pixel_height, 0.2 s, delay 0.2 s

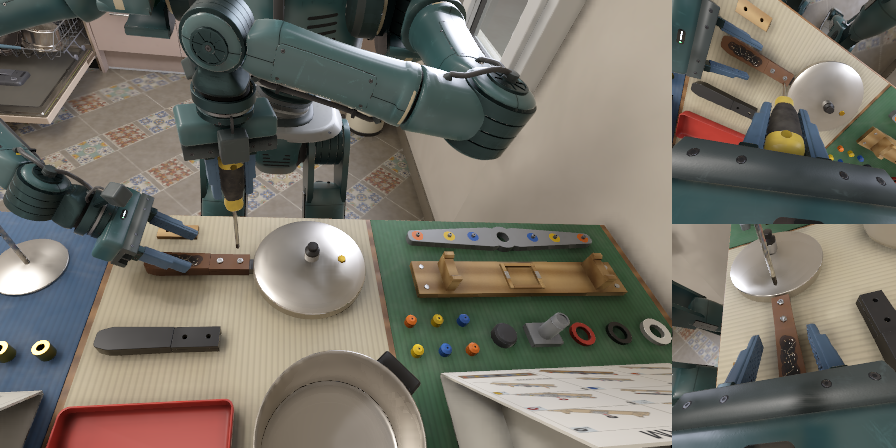R -180 530 379, 81 58 6, 8 0 -100, 56. L -94 381 385, -1 100 0, 93 1 38, 32. Base. Camera 584, 10 75 65, 99 -13 0

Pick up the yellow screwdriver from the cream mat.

R193260021500500501500 L231194189500582500468 B500500500
